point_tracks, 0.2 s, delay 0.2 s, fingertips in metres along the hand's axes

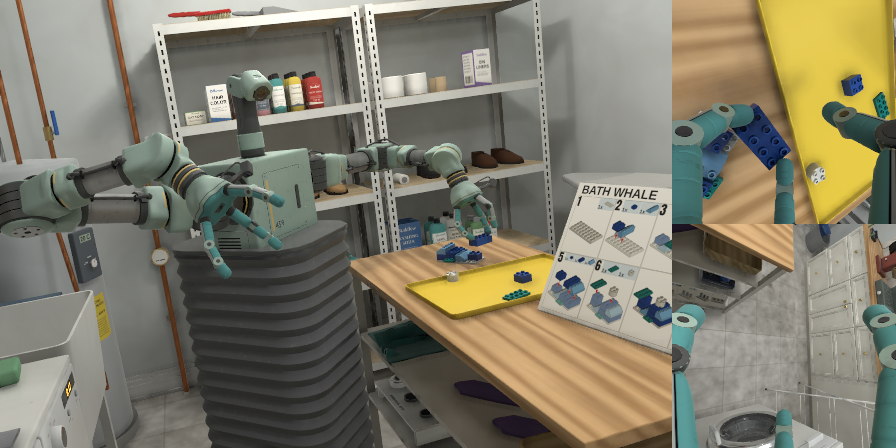R -129 24 987, 76 59 -26, -23 -13 -96, 142, tips 0 -82 147, 71 41 147, -71 41 147. L 420 18 1688, 39 89 -24, 42 -40 -81, 67, tips 0 46 147, 35 -19 146, -34 -19 146. Base. Camera 501, -13 -97 -19
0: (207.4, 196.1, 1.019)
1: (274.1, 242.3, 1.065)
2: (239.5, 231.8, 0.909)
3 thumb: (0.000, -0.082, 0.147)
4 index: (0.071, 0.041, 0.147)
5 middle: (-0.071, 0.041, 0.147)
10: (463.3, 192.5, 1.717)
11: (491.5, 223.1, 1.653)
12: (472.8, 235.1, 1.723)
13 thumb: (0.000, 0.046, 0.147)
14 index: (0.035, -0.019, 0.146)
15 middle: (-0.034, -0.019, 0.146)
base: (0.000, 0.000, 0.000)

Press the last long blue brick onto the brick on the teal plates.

0: (207.4, 196.1, 1.019)
1: (274.1, 242.2, 1.065)
2: (239.5, 231.8, 0.909)
10: (437.9, 193.2, 1.789)
11: (467.0, 222.0, 1.746)
12: (449.6, 232.7, 1.794)
14 index: (0.025, -0.018, 0.144)
15 middle: (-0.024, -0.017, 0.144)
